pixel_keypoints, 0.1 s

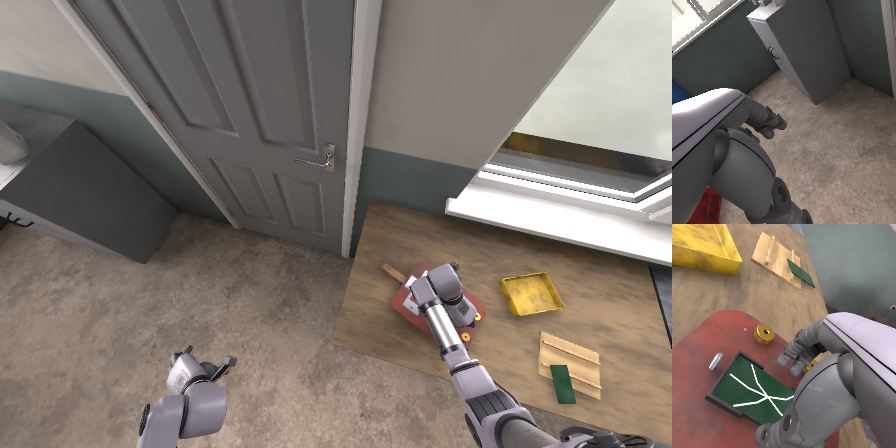R 393 293 855, 1 46 89, 77 56 -30, 62, tips 15 8 125, 24 85 126, 5 85 125, -11 40 66, -27 38 59. L -348 368 681, -5 35 94, 92 39 -10, 96, tips 15 12 123, 26 -105 124, 5 -106 125, -16 -106 122, -40 -102 103. Base. Head -15 63. Camera 952, 0 -45 -89

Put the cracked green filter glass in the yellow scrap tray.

R630620515602617515627643512t500500500i500500500m500500500r500500499l500500500 L346717500 B500500500
